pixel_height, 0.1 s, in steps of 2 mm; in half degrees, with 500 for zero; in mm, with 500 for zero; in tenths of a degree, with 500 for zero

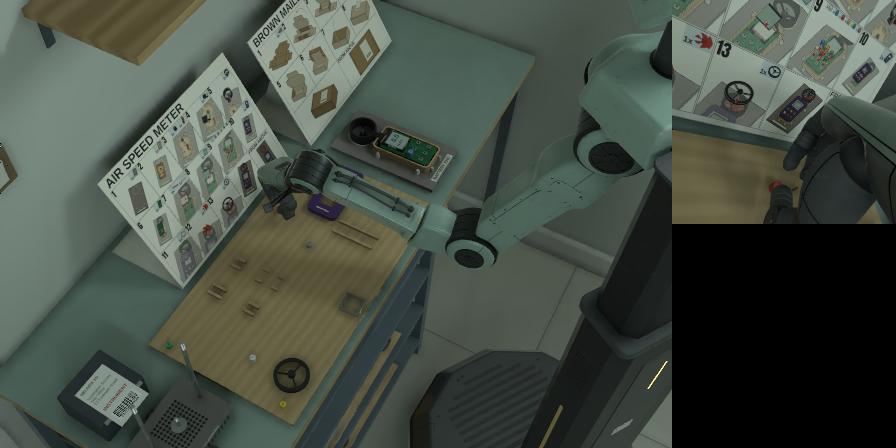R -146 1481 1124, 0 100 0, -54 0 84, 9, tips 22 37 129, 23 76 130, 8 52 89, -14 49 80. Base. Camera 2288, -1 81 59, 100 1 0

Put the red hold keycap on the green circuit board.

R278207399500500500501t500500500i500500500m500500500r500500500 B500500500
